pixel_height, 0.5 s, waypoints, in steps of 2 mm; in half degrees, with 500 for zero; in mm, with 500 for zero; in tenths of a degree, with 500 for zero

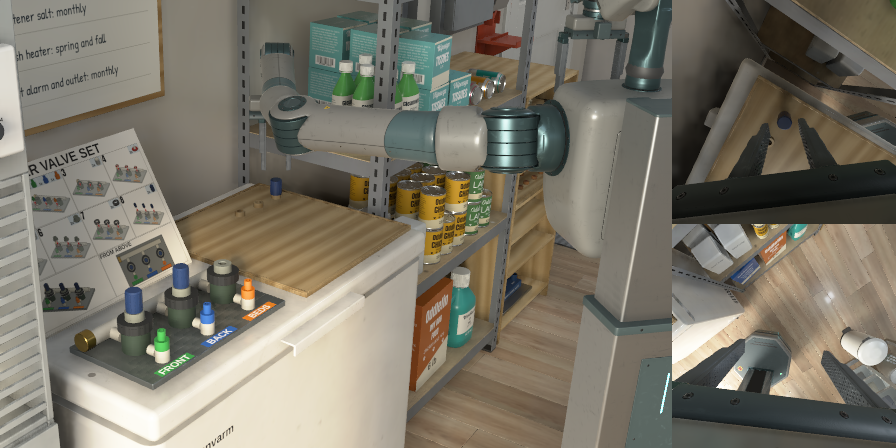R 600 529 2076, 0 100 0, 97 0 23, 128. L -118 747 2086, 0 100 -1, 100 0 9, 48. Base. Camera 1691, 1 40 92, 100 -4 0

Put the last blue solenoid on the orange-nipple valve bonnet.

R585087581500500500500 L275184446500500500500 B500500500
